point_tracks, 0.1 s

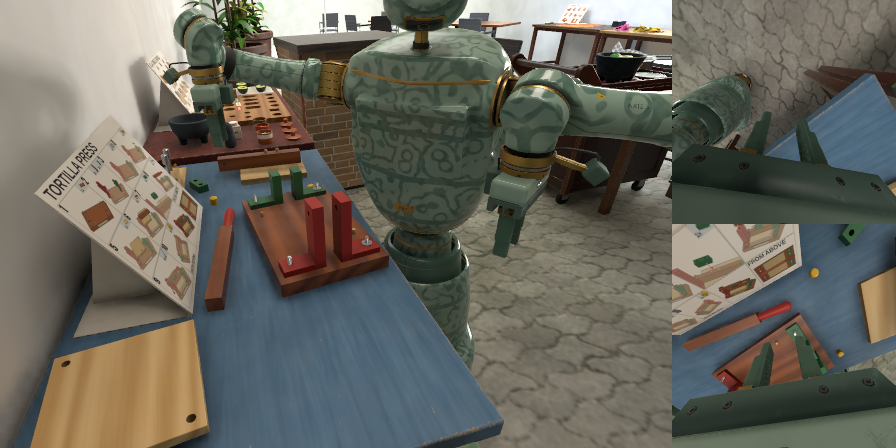R -259 -192 863, 4 85 52, -1 -52 85, 32. L 267 28 604, 3 86 51, -65 40 -64, 36. Base. Camera 483, -3 -86 -51
0: (207.7, 81.4, 0.800)
1: (216.3, 141.3, 0.841)
2: (222.0, 133.6, 0.885)
10: (522.3, 169.6, 0.542)
11: (498.9, 249.0, 0.586)
12: (512.0, 233.4, 0.621)
base: (0.000, 0.000, 0.000)

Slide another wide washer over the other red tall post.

0: (194.9, 81.0, 0.817)
1: (200.4, 139.8, 0.858)
2: (213.9, 132.5, 0.899)
10: (522.3, 169.7, 0.542)
11: (498.9, 249.1, 0.585)
12: (512.0, 233.5, 0.621)
